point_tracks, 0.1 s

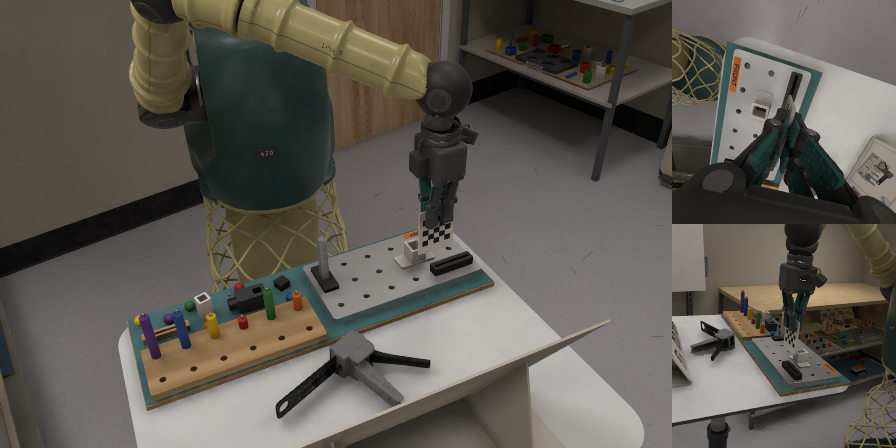R 175 -17 1078, 5 81 59, 40 52 -75, 3. Camera 785, -6 -81 -59
0: (438.9, 152.7, 1.007)
1: (432.4, 209.8, 1.086)
2: (439.3, 216.5, 1.069)

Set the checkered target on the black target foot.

0: (455.1, 157.1, 1.022)
1: (448.4, 213.6, 1.099)
2: (454.6, 219.5, 1.084)
